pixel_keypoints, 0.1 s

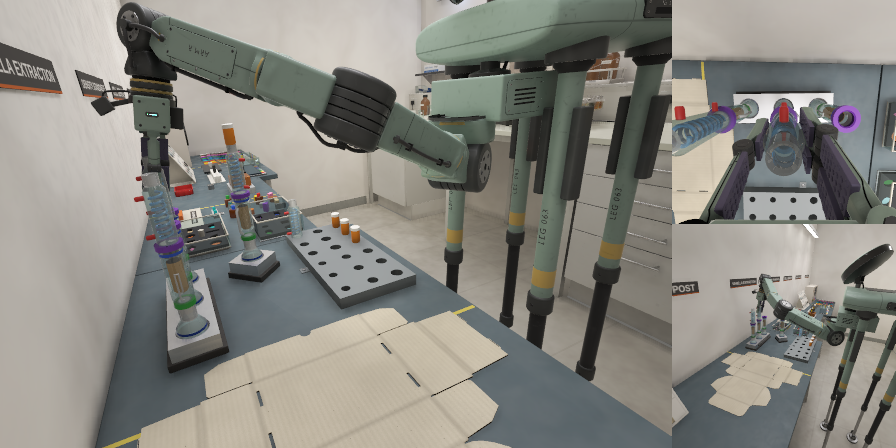R -323 -71 622, -10 96 28, -42 -29 86, 33. Base. Camera 1200, -8 -93 -36

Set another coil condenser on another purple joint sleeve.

R318339502321447506321439498 B500500500
